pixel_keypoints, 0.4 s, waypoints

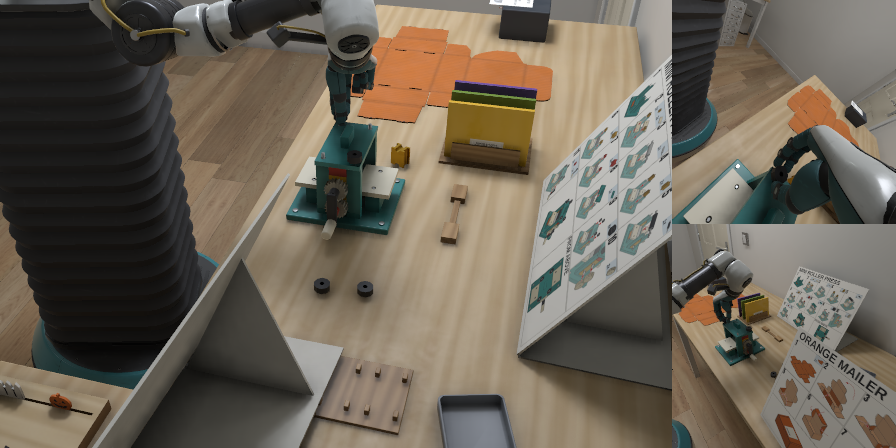R 8 -183 1187, 1 80 61, 2 -61 79, 16, tips 14 30 124, 25 61 126, 7 62 125, -10 43 56, -22 42 51. Base. Camera 720, -1 -79 -61

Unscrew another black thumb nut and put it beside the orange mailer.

R511194504510303509511294499t502509498i498494498m499499499r500500500l500500500 B500500500
